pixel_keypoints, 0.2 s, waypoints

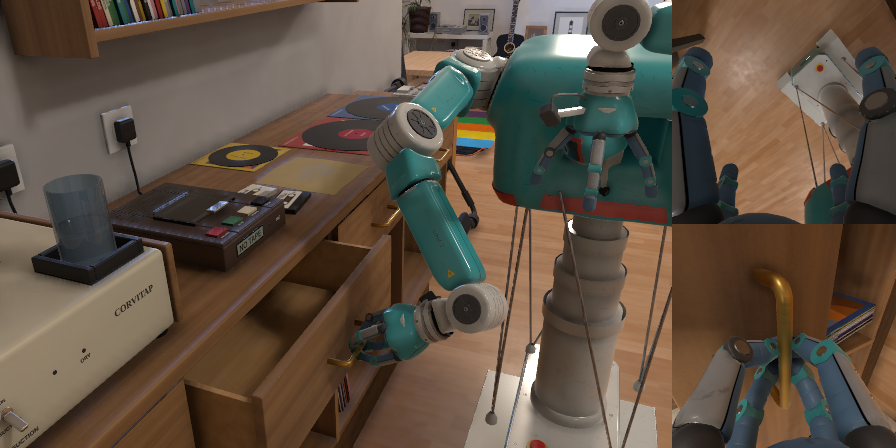R 34 194 936, -76 36 54, 7 87 -49, 0, tips 0 -6 122, 5 0 122, 0 5 122, -4 0 122. L 351 -55 805, 3 91 42, -91 -14 38, 126, tips 0 73 123, 73 0 123, 0 -73 123, -73 0 123. Camera 623, -3 -91 -42

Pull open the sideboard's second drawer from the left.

R615650476551681479553699478t500521484i469500473m500469473r529500473 L768308500699430500813448500
